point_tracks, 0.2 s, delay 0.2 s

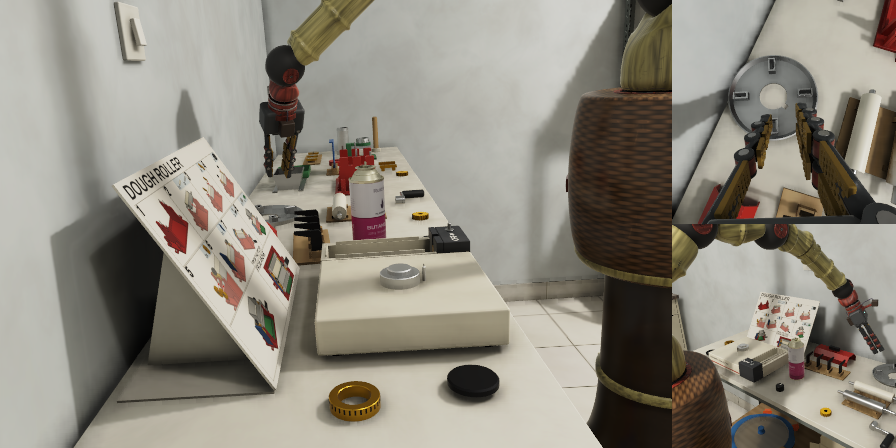R -140 -137 1370, -13 68 72, 93 -18 33, 29. Base. Camera 371, -7 -96 -27
0: (280.0, 126.3, 1.284)
1: (267.3, 167.9, 1.362)
2: (286.9, 164.9, 1.378)
base: (0.000, 0.000, 0.000)

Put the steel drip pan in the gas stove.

0: (271.2, 151.9, 1.313)
1: (259.8, 193.6, 1.384)
2: (279.1, 190.5, 1.401)
